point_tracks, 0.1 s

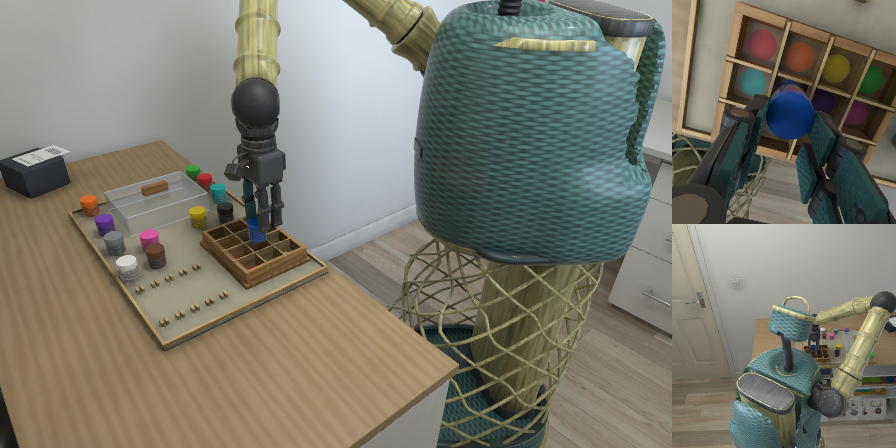R -146 -17 1005, -2 85 53, -64 -42 65, 35. Base. Camera 623, 2 -85 -53
0: (258.9, 160.0, 0.942)
1: (270.1, 220.1, 0.987)
2: (255.3, 209.0, 1.023)
base: (0.000, 0.000, 0.000)

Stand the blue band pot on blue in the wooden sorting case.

0: (259.3, 165.7, 0.948)
1: (269.2, 224.3, 0.997)
2: (256.8, 214.8, 1.027)
